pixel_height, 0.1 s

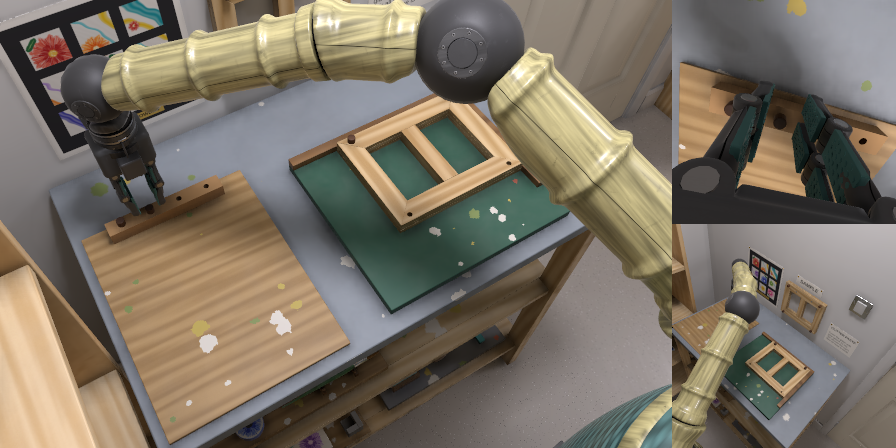R -317 824 599, 0 100 0, 86 0 51, 30. Base. Camera 890, 0 84 55, 100 0 0

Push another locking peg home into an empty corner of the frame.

R143196055500500500500 B500500500
